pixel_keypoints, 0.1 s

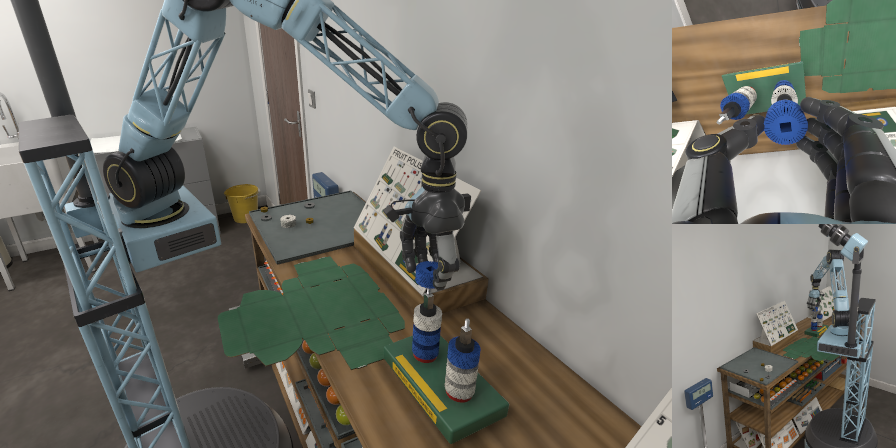R 190 89 839, 4 89 46, -22 -44 87, 52, tips 0 -36 176, 30 30 177, 0 39 178, -30 30 177. Base. Camera 740, -5 -89 -45

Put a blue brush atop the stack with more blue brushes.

R597488503600580511588557495t500507498i500501499m500489498r500500500 B500500500
